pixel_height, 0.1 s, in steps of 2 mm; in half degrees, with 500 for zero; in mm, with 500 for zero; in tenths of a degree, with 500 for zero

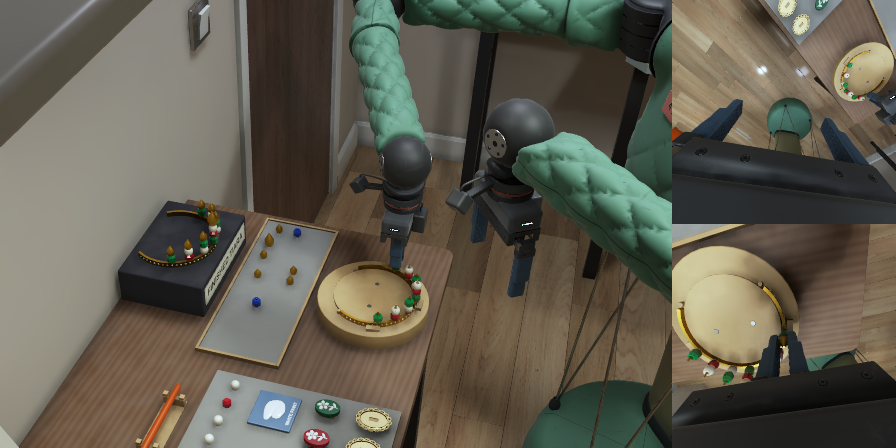R 140 1077 1282, 0 100 0, 27 0 96, 12. L 247 828 984, 0 100 0, -31 0 95, 110. Base. Camera 1948, 2 62 79, 100 -3 0

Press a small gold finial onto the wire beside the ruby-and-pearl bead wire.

R396256436500500500488 L495259560 B500500500
